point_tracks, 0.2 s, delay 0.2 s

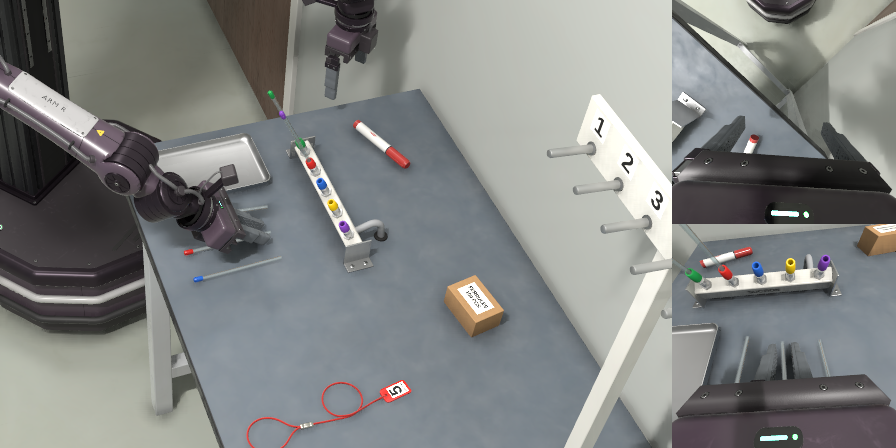R -128 12 1848, 65 25 71, 38 71 -59, 20. L 19 -276 2059, -9 66 75, 46 -63 62, 110. Camera 1409, 9 -66 -74
0: (203.7, 211.5, 1.763)
1: (253.3, 221.7, 1.860)
2: (261.4, 239.0, 1.836)
10: (351.9, 21.0, 1.969)
11: (361.1, 53.8, 2.099)
12: (328.6, 92.7, 2.018)

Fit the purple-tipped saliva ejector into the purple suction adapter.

0: (210.0, 203.0, 1.752)
1: (257.7, 208.8, 1.853)
2: (269.2, 227.8, 1.827)
10: (351.9, 21.0, 1.969)
11: (361.0, 53.8, 2.099)
12: (328.6, 92.7, 2.018)
